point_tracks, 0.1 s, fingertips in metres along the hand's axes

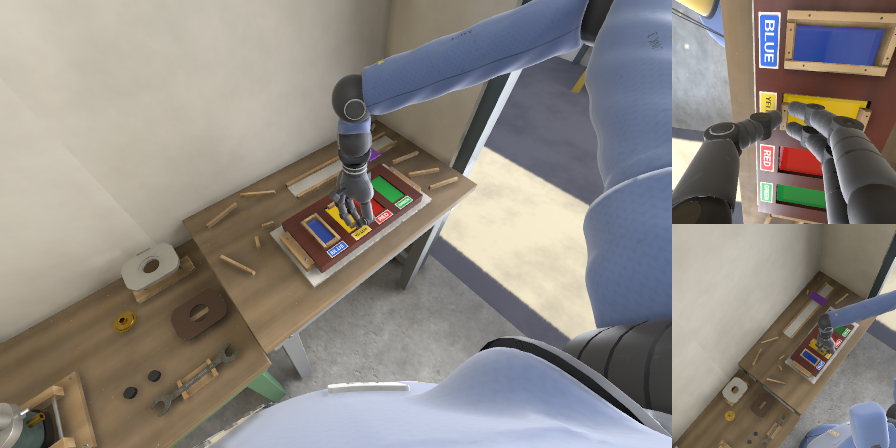R 57 -11 840, 6 68 73, -63 -54 55, 5, tips 0 -14 176, 15 14 178, -15 14 178. Base. Head -13 53. Camera 743, 0 -60 -80
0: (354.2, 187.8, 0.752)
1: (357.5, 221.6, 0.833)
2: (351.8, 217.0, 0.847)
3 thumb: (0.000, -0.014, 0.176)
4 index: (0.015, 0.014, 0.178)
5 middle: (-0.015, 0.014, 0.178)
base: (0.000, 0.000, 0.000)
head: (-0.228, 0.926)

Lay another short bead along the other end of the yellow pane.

0: (354.1, 189.1, 0.756)
1: (356.8, 222.2, 0.838)
2: (352.2, 218.5, 0.850)
3 thumb: (0.000, -0.006, 0.172)
4 index: (0.015, 0.007, 0.175)
5 middle: (-0.015, 0.007, 0.175)
head: (-0.228, 0.924)
